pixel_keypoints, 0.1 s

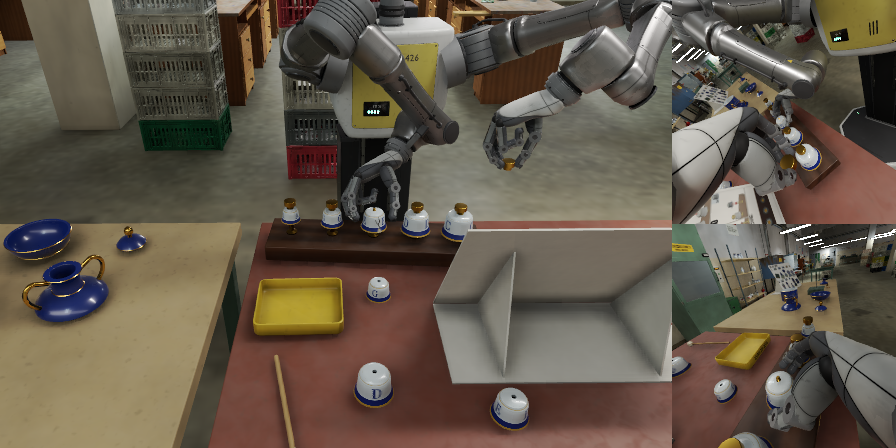R 81 -22 1088, 4 98 -19, -100 3 -4, 63, tips 12 11 134, 26 90 135, 6 90 135, -11 44 71. L 333 -124 979, 1 85 53, 98 11 -19, 17, tips 15 -32 134, 27 -65 136, 6 -65 136, -11 -46 60. Base. Camera 1505, -1 -85 -53

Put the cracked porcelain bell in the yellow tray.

R534405500554484500519486500t500501500i500500500m500500500r500500500 L682312500676403502664401499t501481494i496513495m500506498r500500500 B500500500
